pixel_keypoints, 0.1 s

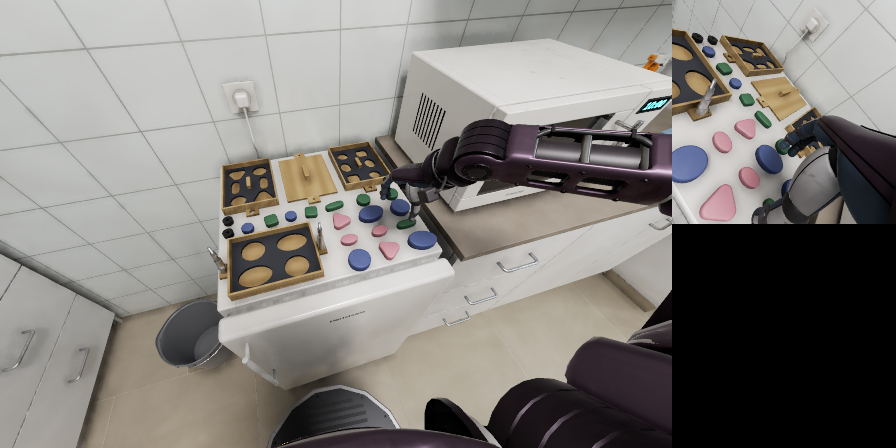R 130 -39 505, 0 65 76, -55 -64 54, 65, tips 12 0 104, 20 78 106, 5 78 105, -8 34 56, -18 33 50. Base. Camera 514, 0 -64 -77

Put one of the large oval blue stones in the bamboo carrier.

R595414569593497564566466550t500501500i500500500m500500500r500500500l500500500 B500500500
